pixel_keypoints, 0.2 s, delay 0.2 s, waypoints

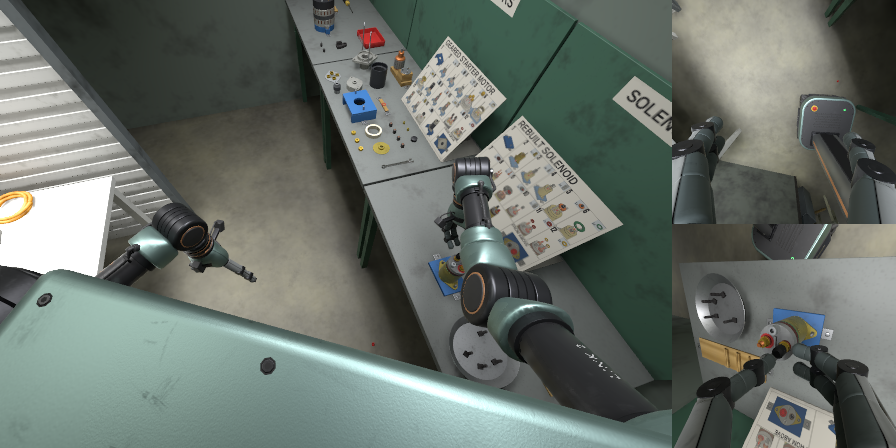R 346 63 779, 16 78 61, -38 -52 76, 18, tips 0 -18 146, 12 17 147, -12 17 147. L -288 122 716, 0 50 87, 97 21 -12, 126, tips 0 75 145, 12 -74 147, -12 -74 147. Base. Camera 1660, 0 -50 -86

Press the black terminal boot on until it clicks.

R628484491628541496615526501t500499500i500501500m500501500 L370541499415579500363559499 B499500500
